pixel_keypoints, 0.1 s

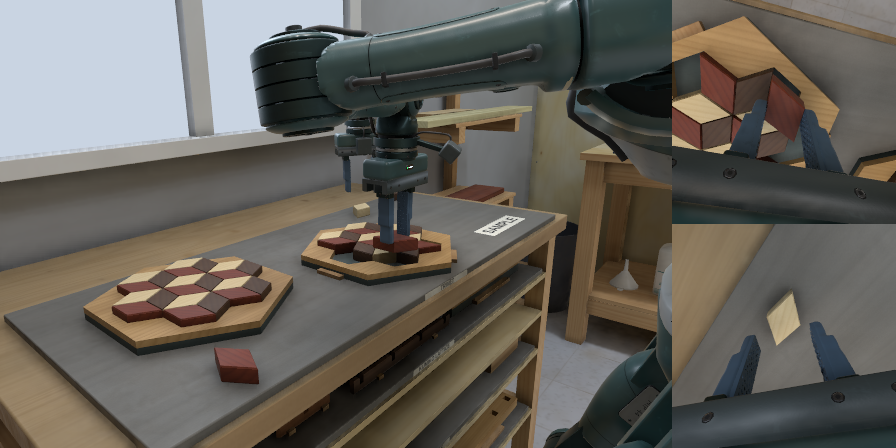R 58 -88 1135, 3 96 28, 98 -8 16, 51. L 94 13 782, 2 96 28, -67 22 -71, 35. Base. Camera 314, -2 -96 -28

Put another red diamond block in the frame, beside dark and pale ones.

R523372504509451503539448504 L558407500555521516561516485 B500500500
